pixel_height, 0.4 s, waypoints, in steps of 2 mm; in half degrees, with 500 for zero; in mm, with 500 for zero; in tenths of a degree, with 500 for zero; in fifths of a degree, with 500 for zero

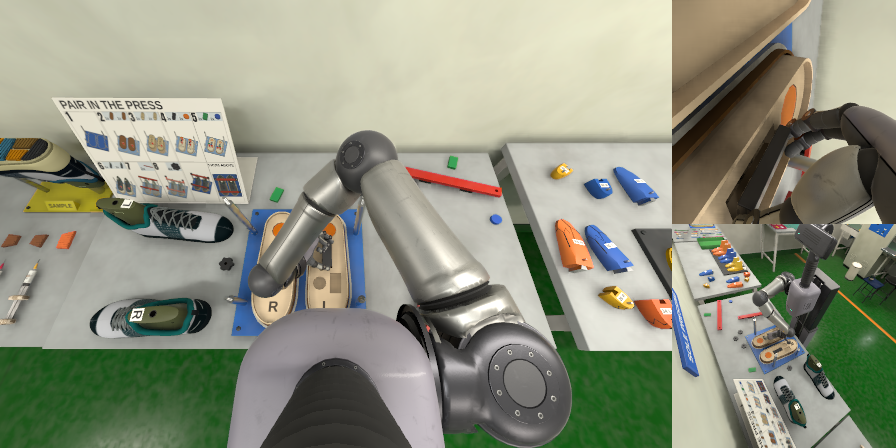R -23 589 174, 67 74 -3, 6 -2 100, 62, tips 12 2 105, 20 80 105, 6 75 106, -9 36 47. Base. Head 0 66. Camera 1443, 0 91 41, 100 0 0

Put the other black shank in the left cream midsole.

R326253426500499494485t502511500i499492501m500500500r500500500 B500500500 E500500
